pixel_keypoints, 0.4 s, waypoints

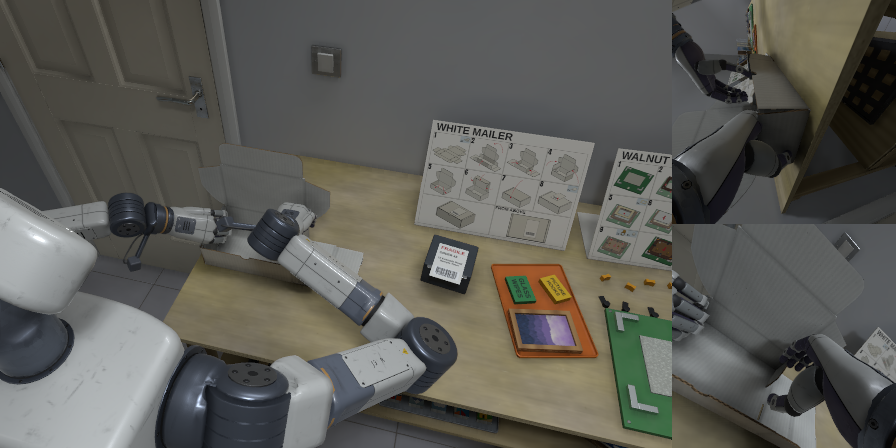R -101 31 1090, 1 52 85, 20 -84 51, 52, tips 15 13 124, 22 80 126, 4 80 126, -12 81 122, -27 83 109. L -285 18 1179, 24 -1 97, -95 -22 23, 3, tips 15 -45 122, 22 -63 125, 4 -63 125, -12 -63 121, -28 -64 109. Base. Camera 894, 2 -69 -72

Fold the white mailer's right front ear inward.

R458496463459553473458518465t500508500i499491500m500491500r500491500l500491500 L354519511377513509383515511t502491497i500506498m500503499r500501499l501500500
